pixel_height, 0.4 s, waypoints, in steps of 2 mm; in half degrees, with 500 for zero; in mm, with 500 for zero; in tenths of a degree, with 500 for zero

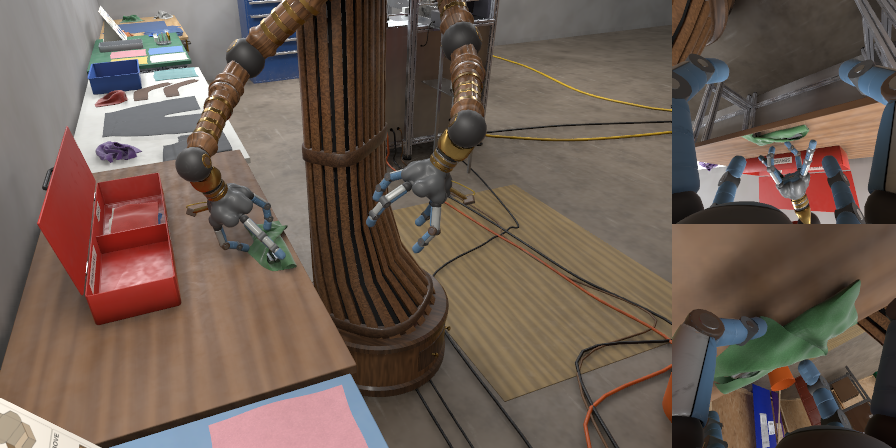R -244 710 1154, 37 88 29, 70 -47 54, 60, tips 0 -40 179, 144 0 159, 0 39 179, -146 0 157. L 132 626 1071, -50 86 9, 47 36 -81, 160, tips 0 89 179, 90 0 179, 0 -90 179, -90 0 179. Base. Camera 1599, -2 51 86, 100 3 0

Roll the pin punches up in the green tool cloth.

R256237441500500500499t500500500i502500498m500500500r500500500 L397220486500500500499t500500500i501500499m500500500r500500499 B500500500
